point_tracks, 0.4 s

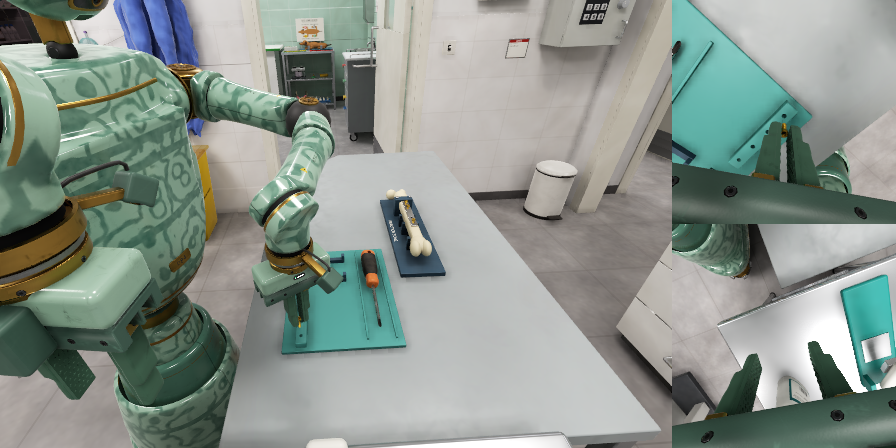R -180 127 264, 3 84 54, 100 2 -9, 51. L -64 154 559, 3 84 55, -84 32 -44, 8. Base. Camera 1345, -3 -84 -54
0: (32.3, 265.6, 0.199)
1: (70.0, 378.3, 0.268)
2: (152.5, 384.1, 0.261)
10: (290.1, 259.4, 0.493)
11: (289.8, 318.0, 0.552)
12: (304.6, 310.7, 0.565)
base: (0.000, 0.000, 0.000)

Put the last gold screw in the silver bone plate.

0: (32.5, 265.5, 0.200)
1: (70.1, 378.2, 0.268)
2: (152.6, 384.0, 0.261)
10: (314.4, 224.0, 0.512)
11: (312.8, 284.8, 0.571)
12: (324.4, 277.6, 0.585)
